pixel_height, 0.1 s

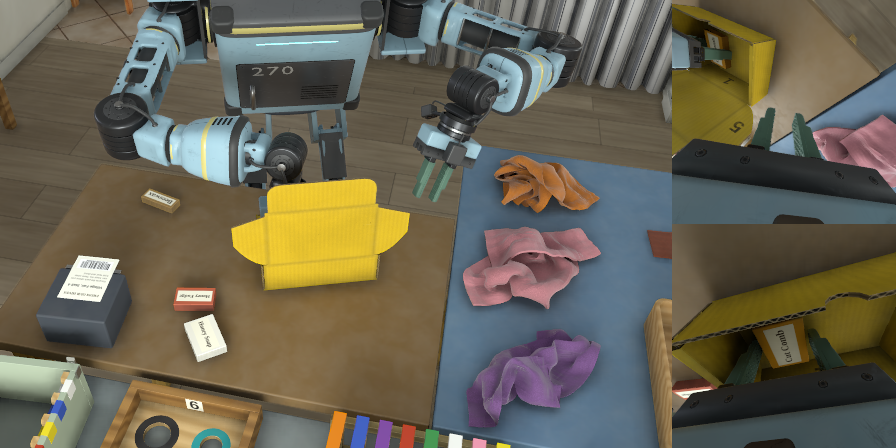R -59 1011 950, 5 97 -23, 99 -2 15, 65. L 193 897 1008, -33 87 -36, 90 41 15, 26. Camera 1033, 2 70 72, 100 -2 0

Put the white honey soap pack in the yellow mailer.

R291241054500500500500 L425191136
